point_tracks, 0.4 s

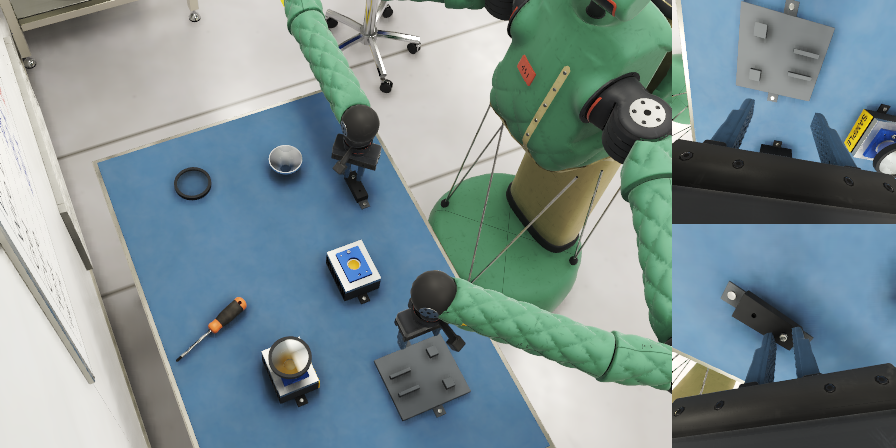R 44 -126 2069, -6 50 87, -95 -28 10, 21. L 172 233 1717, -5 50 87, -91 33 -24, 67. Base. Camera 1766, 5 -50 -87
0: (356.3, 145.1, 1.965)
1: (360.3, 175.2, 2.067)
2: (344.8, 170.7, 2.071)
10: (426.2, 312.0, 1.613)
11: (399.0, 342.9, 1.707)
12: (436.3, 327.7, 1.728)
base: (0.000, 0.000, 0.000)

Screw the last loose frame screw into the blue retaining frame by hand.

0: (356.3, 145.1, 1.965)
1: (357.6, 174.4, 2.067)
2: (347.5, 171.4, 2.070)
10: (426.1, 311.8, 1.613)
11: (398.9, 342.8, 1.707)
12: (436.3, 327.5, 1.728)
